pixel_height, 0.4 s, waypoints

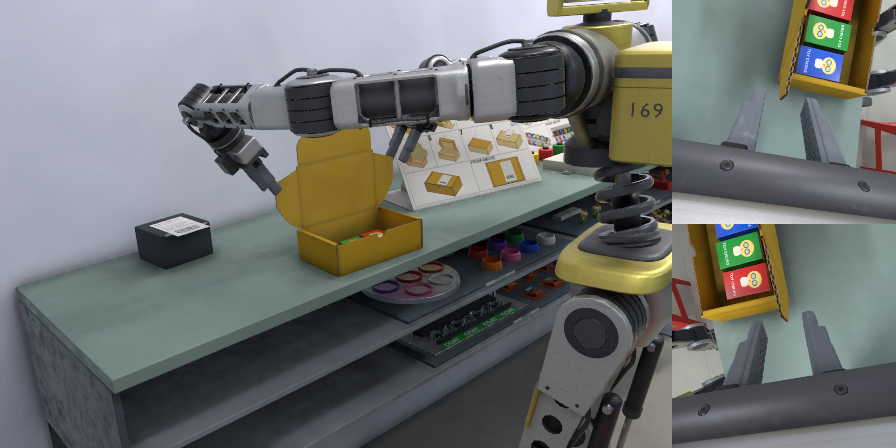R 114 318 1425, -46 82 -34, -59 0 81, 34. L -152 318 1230, 46 82 34, 59 0 -81, 34. Base. Camera 487, -2 31 95, 100 7 0

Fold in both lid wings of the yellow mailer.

R390169140500500500500 L279197140 B500500500
